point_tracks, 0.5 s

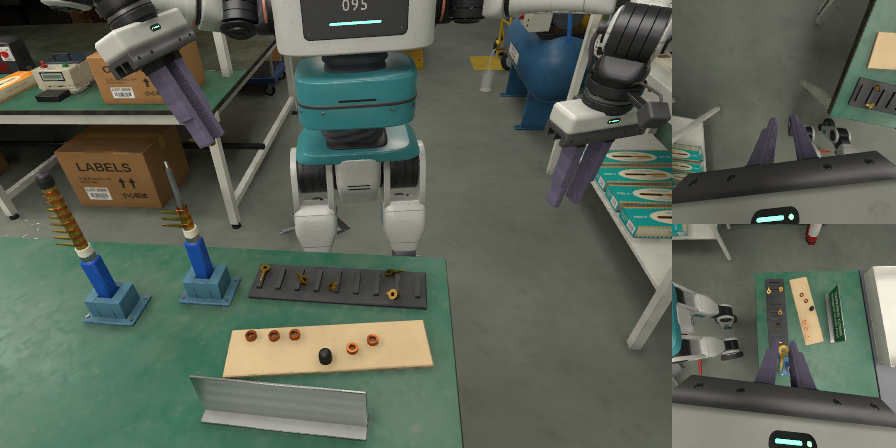R -191 -134 633, 43 78 44, -34 60 -73, 18. L 375 -46 693, 3 72 69, -97 18 -14, 26. Base. Camera 590, -6 -79 -62
0: (158.0, 56.4, 0.580)
1: (214.6, 127.7, 0.647)
2: (200.4, 139.0, 0.619)
10: (592.2, 131.0, 0.610)
11: (551.2, 197.0, 0.690)
12: (576.4, 192.3, 0.696)
base: (0.000, 0.000, 0.000)

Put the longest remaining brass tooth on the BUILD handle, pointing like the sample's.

0: (107.4, 69.0, 0.564)
1: (171.3, 138.4, 0.638)
2: (160.2, 149.9, 0.610)
10: (592.2, 131.1, 0.610)
11: (551.2, 197.1, 0.690)
12: (576.4, 192.4, 0.696)
